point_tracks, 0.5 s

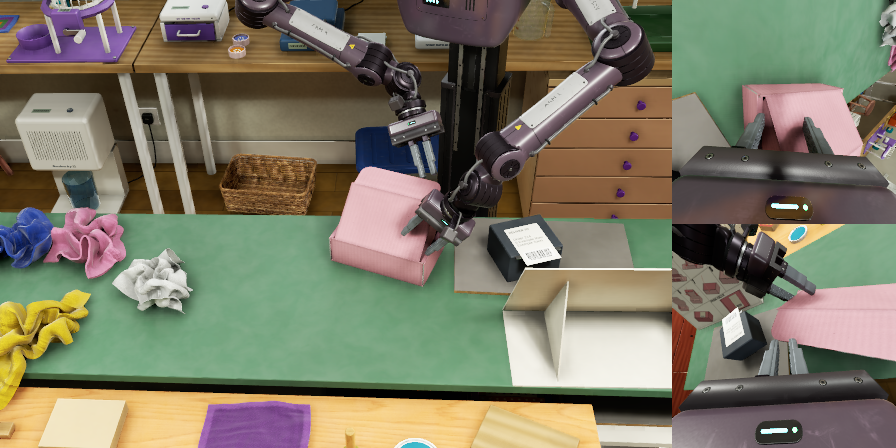R 198 -114 1708, 25 96 -12, -90 27 34, 14. L 173 33 1652, -48 48 73, -77 -63 -9, 55. Base. Camera 1203, -5 -76 -65
0: (412.2, 117.7, 1.722)
1: (433.8, 167.9, 1.703)
2: (419.2, 172.5, 1.714)
10: (451.7, 210.5, 1.565)
11: (404.1, 227.5, 1.649)
12: (431.3, 250.0, 1.656)
base: (0.000, 0.000, 0.000)

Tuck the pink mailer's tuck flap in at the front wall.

0: (410.1, 130.1, 1.729)
1: (432.4, 180.3, 1.715)
2: (418.0, 184.9, 1.728)
10: (451.9, 213.2, 1.570)
11: (404.5, 229.9, 1.655)
12: (431.9, 252.6, 1.662)
